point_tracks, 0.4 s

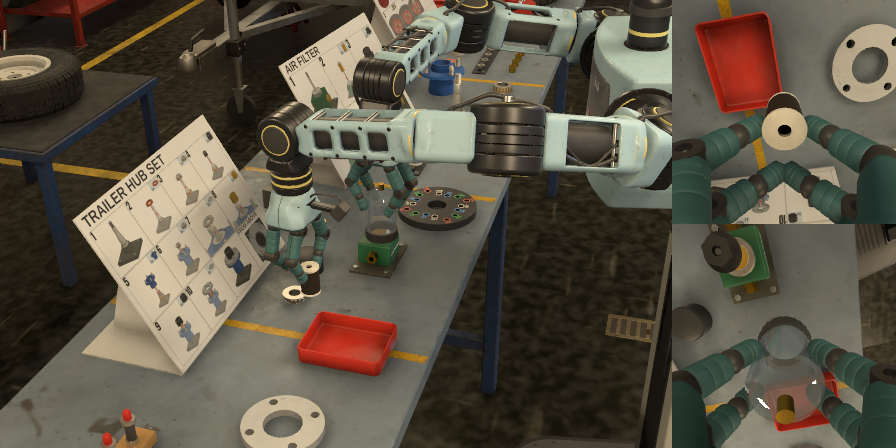R 77 -38 1517, 3 87 49, 84 24 -48, 31, tips 19 -23 130, 19 24 130, -19 25 130, -19 -24 130. L -57 63 1333, 4 87 50, -49 45 -75, 22, tips 18 19 131, 19 -19 130, -19 -5 125, -19 5 125. Base. Camera 904, -4 -87 -50
0: (379.4, 136.8, 1.458)
1: (367.3, 197.6, 1.529)
2: (393.0, 204.4, 1.505)
3: (0.019, -0.023, 0.130)
4: (0.019, 0.024, 0.130)
5: (-0.019, 0.025, 0.130)
6: (-0.019, -0.024, 0.130)
10: (291.9, 194.4, 1.273)
11: (290.0, 271.7, 1.317)
12: (304.4, 258.1, 1.349)
13: (0.018, 0.019, 0.131)
14: (0.019, -0.019, 0.130)
15: (-0.019, -0.005, 0.125)
16: (-0.019, 0.005, 0.125)
base: (0.000, 0.000, 0.000)

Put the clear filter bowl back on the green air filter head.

0: (376.5, 108.1, 1.506)
1: (368.0, 173.2, 1.561)
2: (387.2, 169.5, 1.571)
3: (0.018, -0.002, 0.122)
4: (0.019, -0.011, 0.113)
5: (-0.019, -0.011, 0.112)
6: (-0.019, 0.011, 0.113)
10: (291.9, 194.1, 1.274)
11: (292.6, 269.0, 1.323)
12: (302.0, 260.2, 1.344)
13: (0.018, -0.006, 0.119)
14: (0.022, 0.017, 0.110)
15: (-0.019, 0.014, 0.113)
16: (-0.019, -0.014, 0.112)
